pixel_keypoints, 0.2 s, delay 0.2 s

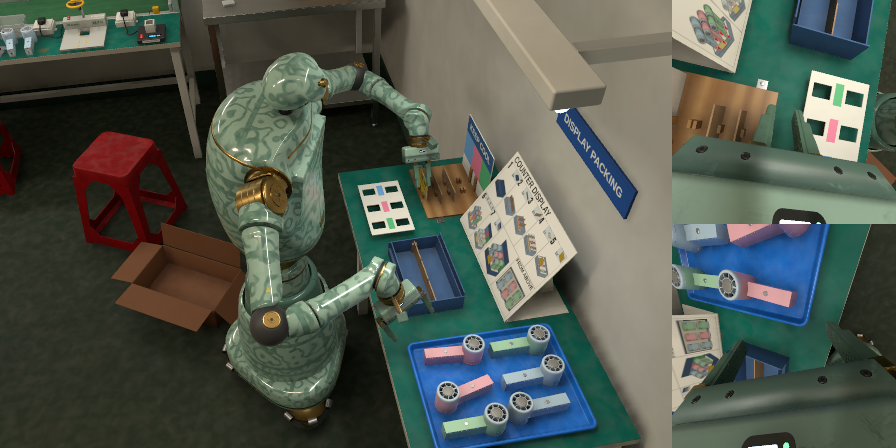R 196 256 1666, 44 64 63, -79 61 -6, 110. L 280 -133 2066, 11 96 25, -98 14 -10, 24. Base. Camera 1489, -2 -70 -71

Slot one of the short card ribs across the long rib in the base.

R556606500 L587357523582411530595409530 B500500500
